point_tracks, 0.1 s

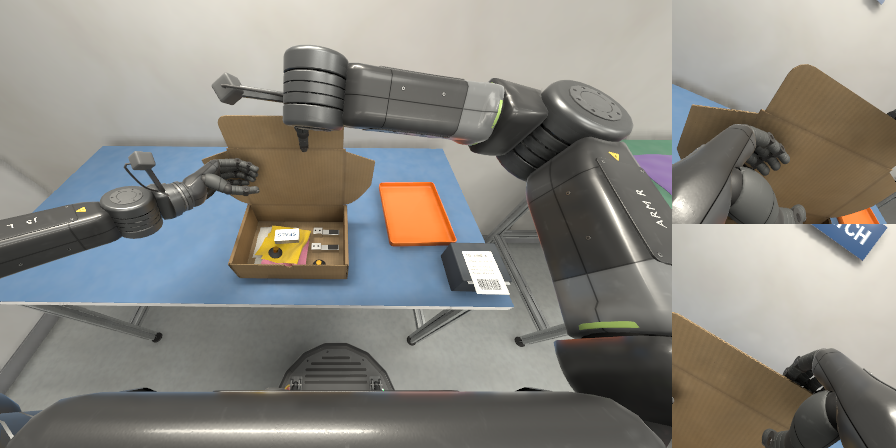R -64 -188 458, -14 28 95, 1 -96 29, 50, tips 15 14 125, 21 79 125, 4 79 125, -12 79 122, -27 82 109. L -194 -103 523, 91 4 42, 24 78 -58, 50, tips 15 -14 124, 21 -79 125, 4 -79 125, -13 -80 122, -28 -82 110. Base. Head 0 52. Camera 1391, 0 -60 -80
0: (304.2, 78.5, 0.344)
1: (302.9, 145.7, 0.448)
2: (304.5, 117.0, 0.468)
3: (0.015, 0.014, 0.125)
4: (0.021, 0.079, 0.125)
5: (0.004, 0.079, 0.125)
6: (-0.012, 0.079, 0.122)
7: (-0.027, 0.082, 0.109)
10: (191.2, 171.7, 0.472)
11: (252.1, 189.0, 0.502)
12: (251.4, 169.1, 0.543)
13: (0.015, -0.014, 0.124)
14: (0.021, -0.079, 0.125)
15: (0.004, -0.079, 0.125)
16: (-0.013, -0.080, 0.122)
17: (-0.028, -0.082, 0.110)
base: (0.000, 0.000, 0.000)
head: (-0.001, 0.901)

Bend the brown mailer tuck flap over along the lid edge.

0: (303.9, 79.7, 0.342)
1: (302.6, 146.9, 0.446)
2: (304.3, 118.1, 0.466)
5: (0.004, 0.078, 0.125)
10: (191.3, 171.8, 0.472)
11: (252.1, 189.1, 0.503)
12: (251.5, 169.2, 0.543)
15: (0.004, -0.080, 0.125)
16: (-0.013, -0.079, 0.122)
